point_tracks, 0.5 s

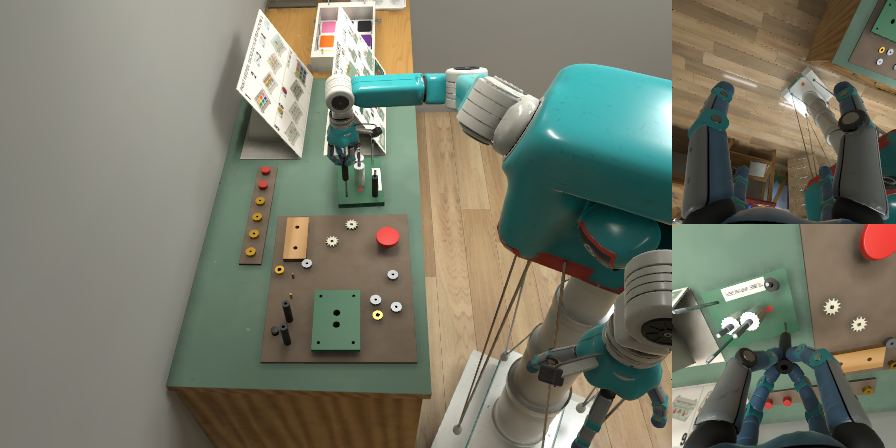R 23 -171 1438, 7 63 78, -86 44 -28, 12, tips 0 -12 123, 12 0 123, 0 14 123, -13 0 122. L 314 204 662, 6 63 77, -87 -34 35, 126, tips 0 73 123, 73 0 123, 0 -73 123, -73 0 123. Base. Camera 1165, -6 -63 -77
0: (341.0, 123.1, 1.345)
1: (348.9, 155.6, 1.443)
2: (338.6, 160.5, 1.434)
3: (0.000, -0.012, 0.123)
4: (0.012, 0.000, 0.123)
5: (0.000, 0.014, 0.123)
6: (-0.013, 0.000, 0.122)
10: (628.3, 345.1, 0.570)
11: (533.0, 364.8, 0.688)
12: (658.0, 418.7, 0.637)
13: (0.000, 0.073, 0.123)
14: (0.073, 0.000, 0.123)
15: (0.000, -0.073, 0.123)
16: (-0.073, 0.000, 0.123)
base: (0.000, 0.000, 0.000)

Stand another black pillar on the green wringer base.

0: (341.9, 143.2, 1.395)
1: (347.6, 174.2, 1.491)
2: (341.3, 177.3, 1.486)
3: (0.000, -0.003, 0.119)
4: (-0.001, 0.000, 0.116)
5: (0.000, 0.002, 0.117)
6: (-0.002, 0.000, 0.116)
10: (628.4, 345.1, 0.570)
11: (533.0, 364.7, 0.688)
12: (658.1, 418.6, 0.637)
